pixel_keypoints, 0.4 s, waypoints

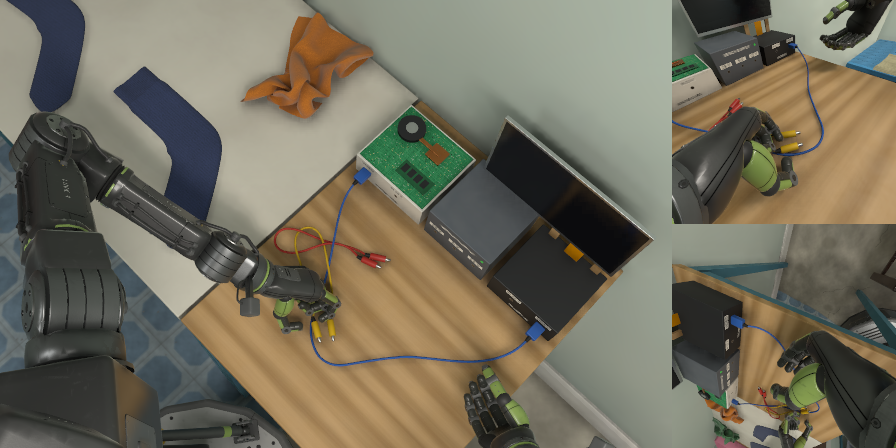R 238 238 1187, -35 -81 47, 20 42 88, 26, tips 15 26 124, 21 67 125, 4 67 126, -12 68 122, -28 70 109. L -42 174 1305, 17 76 63, -94 31 -12, 14, tips 17 -26 106, 17 -68 108, 6 -43 74, -10 -40 66, -22 -39 60. Base. Camera 1294, 0 -36 -93

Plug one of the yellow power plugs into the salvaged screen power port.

R687836500651720498651732501t500500500i500500500m500500500r500500500l500500500 L462581514465659513486648514t500501500i500501499m500500500r500500500l501500500 B500500500
